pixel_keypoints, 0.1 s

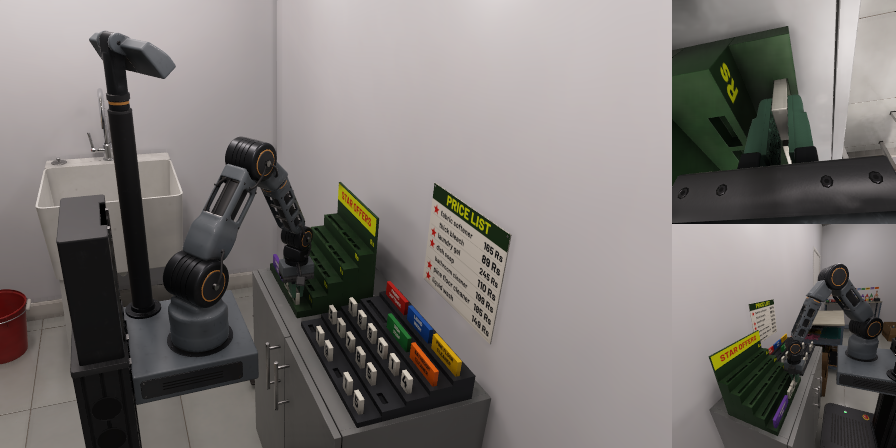R -121 203 1733, -4 90 43, -93 12 -34, 11. Base. Camera 978, 4 -91 -42

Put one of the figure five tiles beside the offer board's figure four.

R460546500466596501453600499 B500500500
